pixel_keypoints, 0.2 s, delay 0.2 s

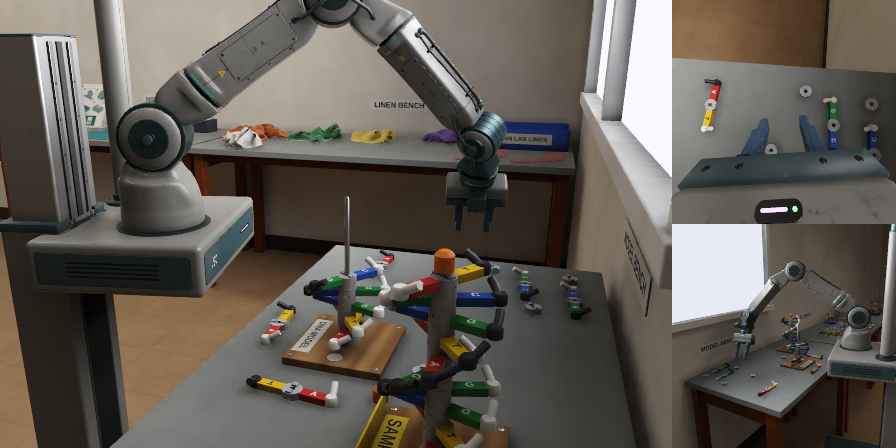R 277 1 1215, 9 69 72, 99 4 -16, 44. Base. Camera 1253, -1 -96 -28

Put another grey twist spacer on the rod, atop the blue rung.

R661460564638521556668522561
